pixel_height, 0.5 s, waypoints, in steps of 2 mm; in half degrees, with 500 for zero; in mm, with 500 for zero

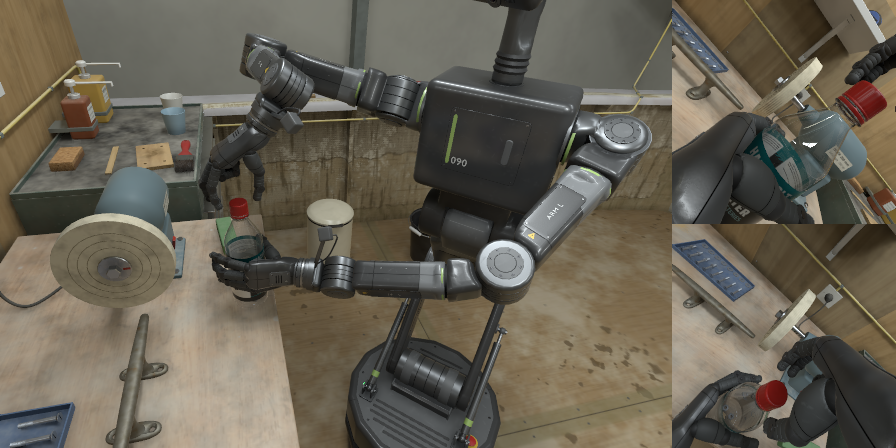R -167 400 664, 0 100 0, -94 0 -34, 58, tips 13 11 124, 25 83 125, 6 84 125, -10 41 61, -21 40 56. L -182 531 680, -71 0 70, 70 2 71, 93, tips 15 10 124, 21 -100 125, 4 -96 126, -13 -96 122, -28 -101 104. Camera 1535, 2 56 83, 100 -4 0

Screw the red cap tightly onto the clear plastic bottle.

R252176583499481500502t502498500i499500500m500500500r500499505l500500503 L242252501500500500503t500502499i500494500m500490500r500489499l500496498
